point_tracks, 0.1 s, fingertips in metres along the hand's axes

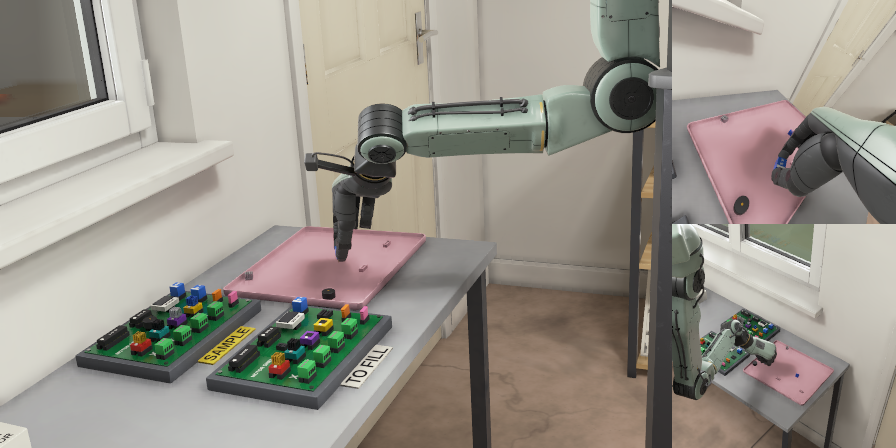R 9 38 1457, -13 93 34, -7 -35 93, 4, tips 20 40 148, 21 73 150, 8 53 77, -13 50 69. Camera 576, -9 -94 -32
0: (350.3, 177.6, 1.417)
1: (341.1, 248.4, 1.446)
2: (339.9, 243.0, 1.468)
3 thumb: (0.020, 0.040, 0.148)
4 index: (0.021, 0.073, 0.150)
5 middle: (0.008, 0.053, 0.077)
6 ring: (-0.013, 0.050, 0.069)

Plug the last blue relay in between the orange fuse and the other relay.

0: (339.9, 185.9, 1.375)
1: (330.7, 257.9, 1.408)
2: (331.6, 253.2, 1.426)
3 thumb: (0.022, 0.054, 0.144)
4 index: (0.024, 0.059, 0.145)
5 middle: (0.008, 0.054, 0.076)
6 ring: (-0.013, 0.051, 0.068)
